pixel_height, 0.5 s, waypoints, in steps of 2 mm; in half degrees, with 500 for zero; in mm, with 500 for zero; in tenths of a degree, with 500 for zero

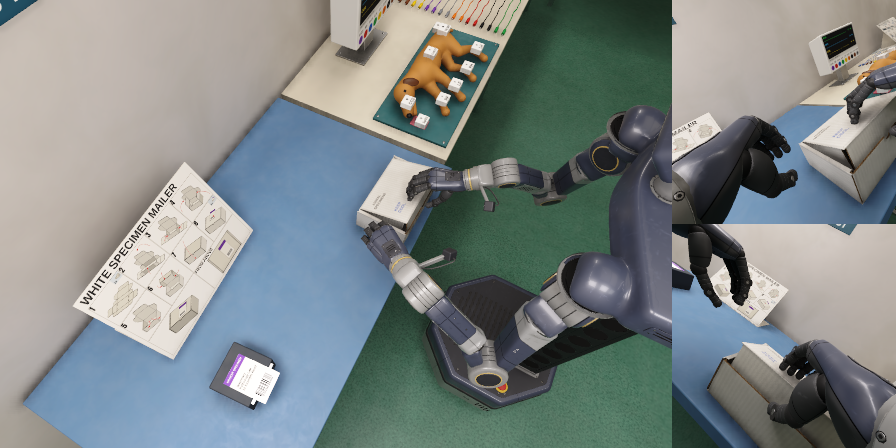R 241 1008 632, -48 88 -4, -87 -47 16, 50, tips 14 15 124, 21 79 125, 3 80 126, -13 80 121, -28 82 109. L 125 963 491, -6 86 51, 53 46 -71, 26, tips 15 -27 124, 21 -67 125, 4 -67 125, -13 -68 122, -27 -70 109. Base. Camera 1923, 0 88 48, 100 0 0

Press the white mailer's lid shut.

R421203450506497479498t500500500i499498500m501498499r500499500l500500500 L383243483476495515501t500500500i500500500m500501500r500500500l500499500 B500500500
